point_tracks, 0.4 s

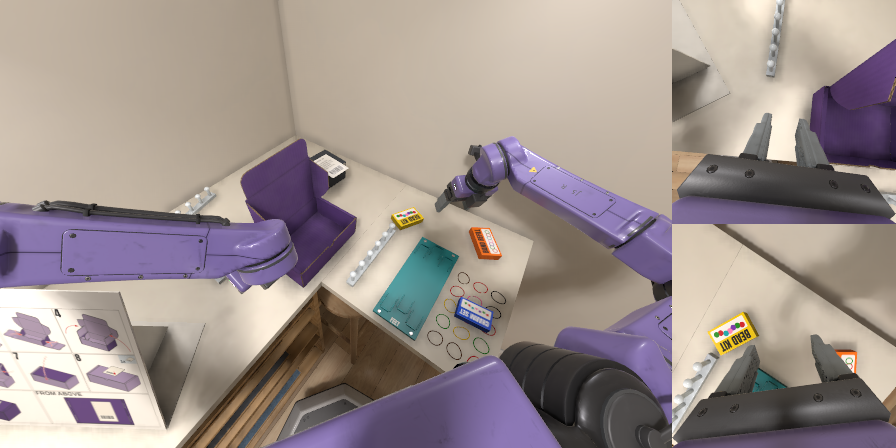R 333 -53 695, -4 37 93, 99 -8 7, 73. L -177 99 509, -38 31 87, 64 -59 49, 35. Base. Head -18 50. Camera 594, 0 -64 -77
0: (476.1, 181.9, 0.584)
1: (436.3, 205.4, 0.692)
2: (467.6, 203.0, 0.698)
10: (255.9, 260.5, 0.404)
11: (260.6, 261.7, 0.522)
12: (239.3, 279.6, 0.496)
base: (0.000, 0.000, 0.000)
head: (-0.314, 0.874)

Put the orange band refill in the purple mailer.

0: (477.0, 182.1, 0.583)
1: (437.1, 205.6, 0.691)
2: (468.4, 203.3, 0.698)
10: (236.1, 262.4, 0.402)
11: (242.8, 264.2, 0.518)
12: (221.7, 283.8, 0.489)
base: (-0.008, 0.000, -0.073)
head: (-0.315, 0.875)
